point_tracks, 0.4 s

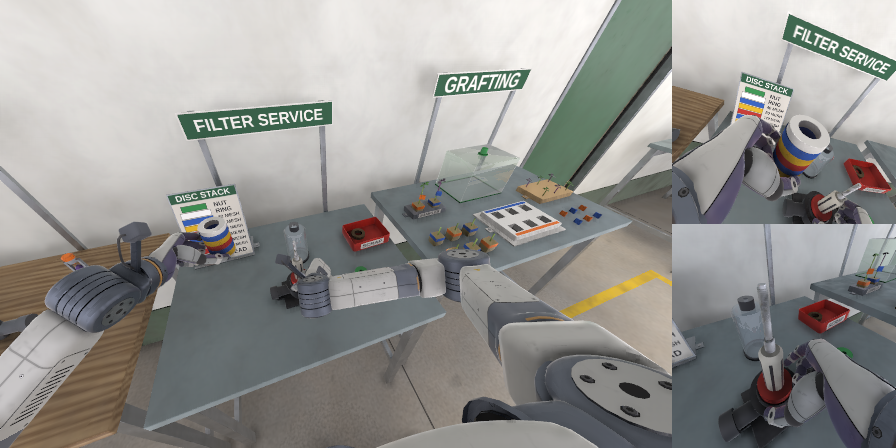R -100 161 683, -51 42 75, 51 -56 65, 47, tips 15 4 124, 15 89 125, 6 43 74, -10 40 64, -21 39 59. L -273 57 523, 63 9 77, 63 51 -58, 29, tips 14 -15 124, 16 -78 126, 5 -40 64, -10 -42 57, -22 -41 51. Base. Camera 649, 0 -76 -65
0: (320.3, 265.1, 0.592)
1: (295.5, 284.1, 0.661)
2: (308.7, 268.3, 0.705)
3: (0.015, 0.004, 0.124)
4: (0.015, 0.089, 0.125)
5: (0.006, 0.043, 0.074)
6: (-0.010, 0.040, 0.064)
7: (-0.021, 0.039, 0.059)
10: (153.6, 246.6, 0.430)
11: (221.7, 253.6, 0.508)
12: (214.8, 241.5, 0.537)
13: (0.014, -0.015, 0.124)
14: (0.016, -0.078, 0.126)
15: (0.005, -0.040, 0.064)
16: (-0.010, -0.042, 0.057)
17: (-0.022, -0.041, 0.051)
base: (0.000, 0.000, 0.000)

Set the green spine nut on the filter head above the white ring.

0: (346.6, 263.8, 0.575)
1: (320.4, 286.7, 0.641)
2: (331.3, 269.9, 0.686)
4: (0.015, 0.090, 0.125)
5: (0.006, 0.044, 0.074)
6: (-0.010, 0.040, 0.066)
10: (174.6, 242.7, 0.439)
11: (237.2, 248.3, 0.521)
12: (231.8, 240.1, 0.542)
13: (0.016, -0.038, 0.119)
14: (0.018, -0.053, 0.120)
16: (-0.010, -0.042, 0.056)
17: (-0.022, -0.042, 0.051)
